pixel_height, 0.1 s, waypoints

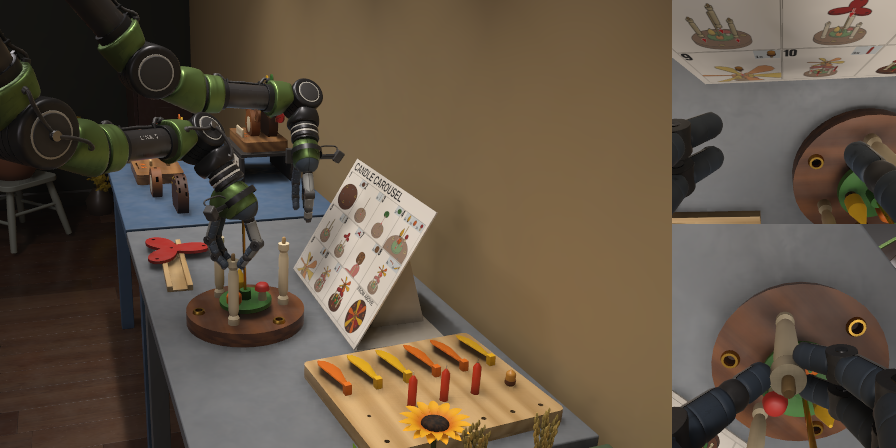R -172 524 1328, -1 100 1, -94 -1 35, 13, tips 0 -15 144, 12 14 145, -12 15 146. L -52 498 1582, 0 100 -3, 20 -3 -98, 75, tips 0 47 145, 12 -46 147, -12 -45 147. Base. Camera 685, 1 32 95, 100 -3 0

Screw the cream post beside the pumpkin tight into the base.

R233260162499542500487t500510496i500495498m500491497 L304208188500500500501t500501500i500500500m500501500 B500500500
